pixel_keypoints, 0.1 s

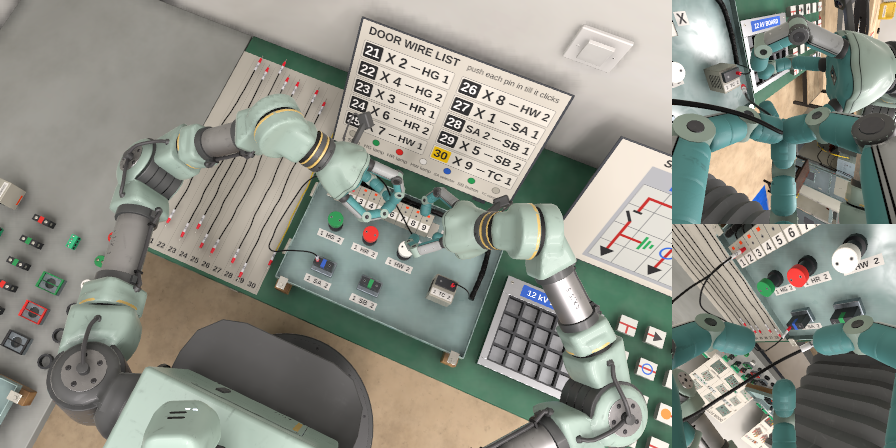R 155 9 990, -53 -1 85, 3 100 2, 44, tips 0 -30 133, 26 15 132, -26 15 132. L 98 -35 924, 78 47 42, 61 -40 -69, 0, tips 0 6 134, 6 -4 134, -5 -3 135. Base. Camera 1196, 0 -27 -96

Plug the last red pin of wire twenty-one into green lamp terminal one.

R632506503582477502583531502t500500500i500500500m500500500 L503415502562466502554474502t500495496i493505495m508505494 B500500500
